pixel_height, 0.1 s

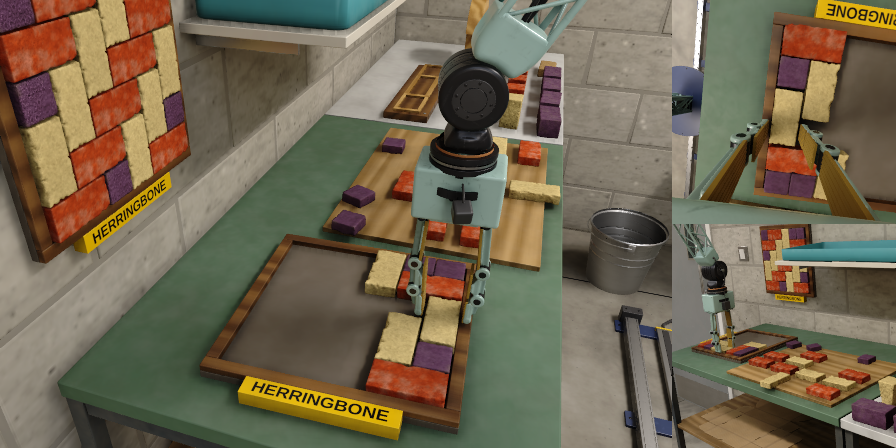R 173 571 710, 0 100 0, -96 0 27, 60. Base. Camera 622, 0 52 85, 100 -1 0

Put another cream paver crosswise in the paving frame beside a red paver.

R444298055500500500506
